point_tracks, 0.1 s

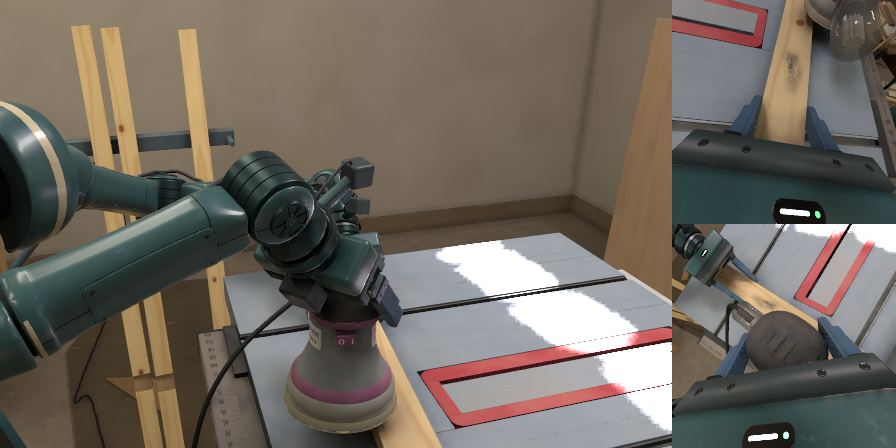R 16 82 705, 34 50 80, 84 21 -49, 89. L 26 130 938, 16 86 -49, -98 8 -18, 60. Camera 498, -1 -92 -38
0: (307.7, 247.5, 0.609)
1: (307.9, 287.2, 0.732)
2: (395.9, 314.3, 0.678)
10: (339.6, 240.9, 0.996)
11: (326.1, 317.7, 0.930)
12: (380.8, 311.6, 0.945)

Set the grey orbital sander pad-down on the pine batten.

0: (306.5, 249.3, 0.610)
1: (315.0, 289.2, 0.730)
2: (392.8, 316.3, 0.677)
10: (330.9, 244.6, 0.982)
11: (315.1, 322.0, 0.918)
12: (364.7, 318.3, 0.926)
